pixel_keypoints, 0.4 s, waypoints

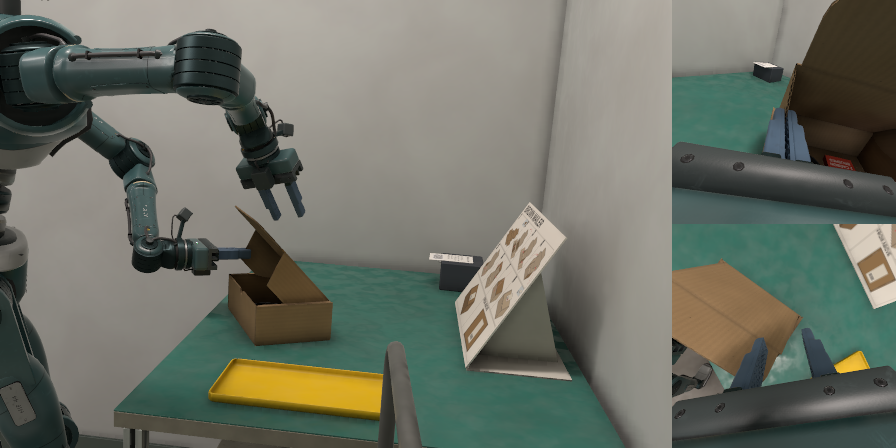R -93 -24 1330, 32 81 49, 91 -12 -40, 42. L -202 65 1524, 92 1 40, 39 17 -90, 2. Base. Camera 1251, 6 -98 -19

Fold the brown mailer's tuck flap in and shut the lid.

R430391541427479529463469539 L354543500410544502407541498 B500500500
